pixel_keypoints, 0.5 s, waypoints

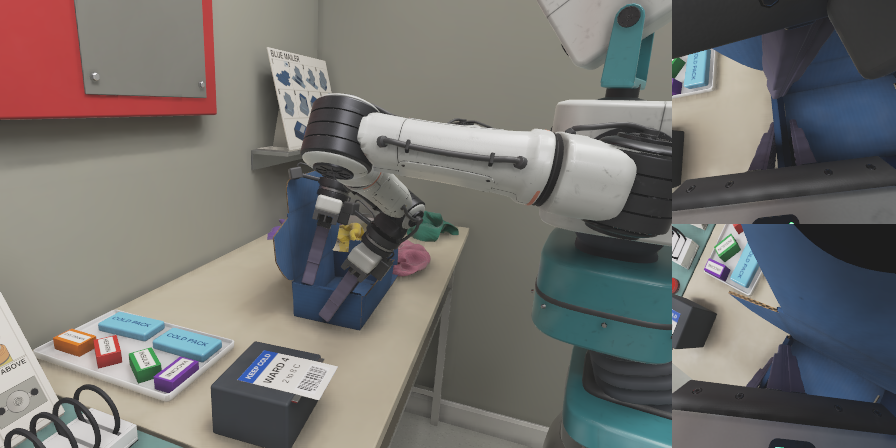R -54 108 887, -27 96 3, 1 -3 100, 0. L -12 173 880, -52 78 35, 37 -16 92, 23. Base. Camera 429, 3 -96 -27

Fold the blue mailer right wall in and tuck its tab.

R499464527490549543494546548 L517553501496620503486633497
